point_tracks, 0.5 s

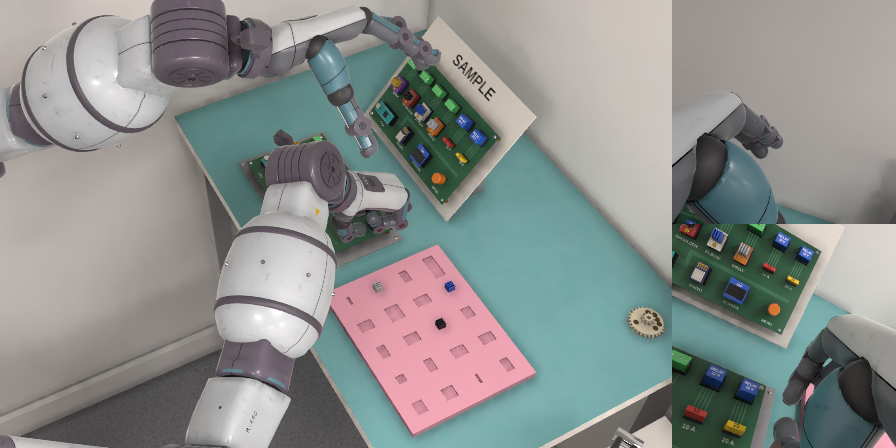R 55 12 1433, -2 59 81, 93 -28 23, 5, tips 24 40 134, 26 77 136, 9 54 93. L 70 -148 1061, 70 63 34, -51 77 -37, 119, tips 21 14 152, 30 -130 154, 6 -130 154. Base. Camera 1988, 0 -64 -77
0: (373.9, 183.5, 1.336)
1: (362.5, 232.8, 1.430)
2: (377.2, 228.3, 1.436)
3: (0.024, 0.040, 0.134)
4: (0.026, 0.077, 0.136)
5: (0.009, 0.054, 0.093)
10: (322.2, 24.7, 1.020)
11: (365.2, 140.3, 1.035)
12: (422.7, 54.5, 1.087)
13: (0.021, 0.014, 0.152)
14: (0.030, -0.130, 0.154)
15: (0.006, -0.130, 0.154)
base: (0.000, 0.000, 0.000)

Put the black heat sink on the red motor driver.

0: (421.6, 234.6, 1.278)
1: (407.6, 283.7, 1.371)
2: (422.8, 278.6, 1.377)
3: (0.024, 0.040, 0.133)
5: (0.009, 0.054, 0.092)
10: (322.1, 25.1, 1.020)
11: (365.1, 140.7, 1.035)
12: (422.5, 54.9, 1.087)
13: (0.021, 0.013, 0.152)
